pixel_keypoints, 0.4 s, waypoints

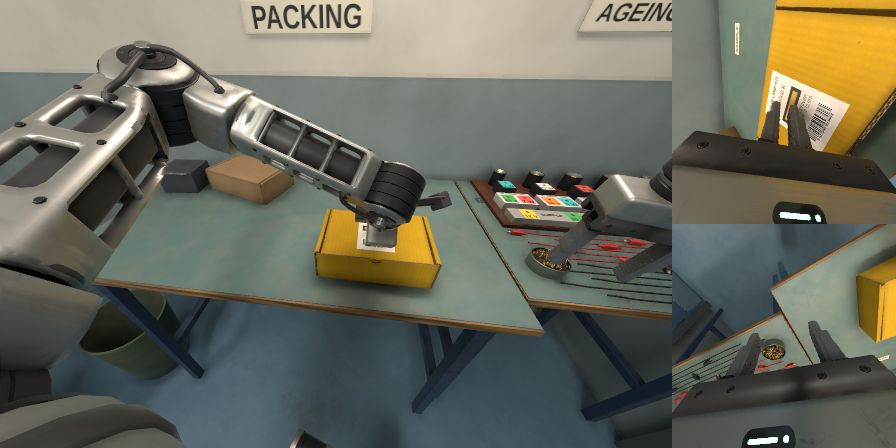R 356 54 312, 2 67 74, -93 -26 26, 66. L 87 -2 475, 9 16 98, -10 98 -15, 12. Base. Head 22 38. Camera 387, 0 -79 -62

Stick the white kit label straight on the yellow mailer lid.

R851459499 L547461554539493541540472540 B500500500
